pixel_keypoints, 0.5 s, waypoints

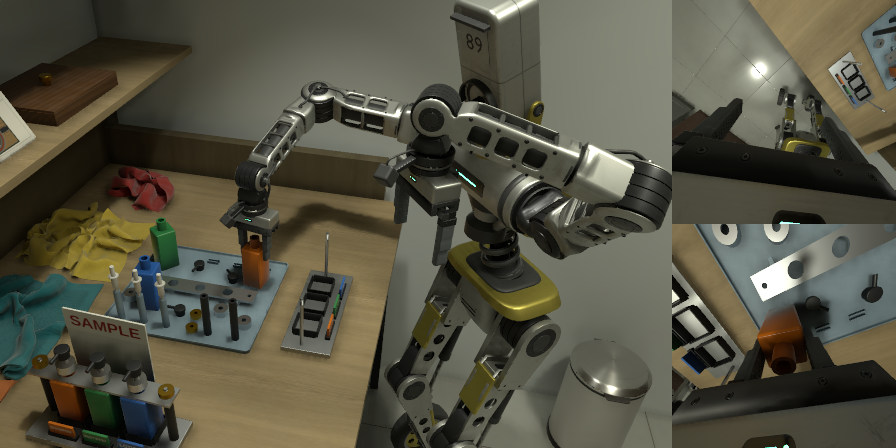R -195 67 1472, -4 83 55, -92 -24 31, 50. L 130 18 949, -4 83 55, -40 -52 76, 110. Base. Camera 977, 4 -83 -55

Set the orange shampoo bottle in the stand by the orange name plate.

R434477451448546455423537452 L591415500 B500500500
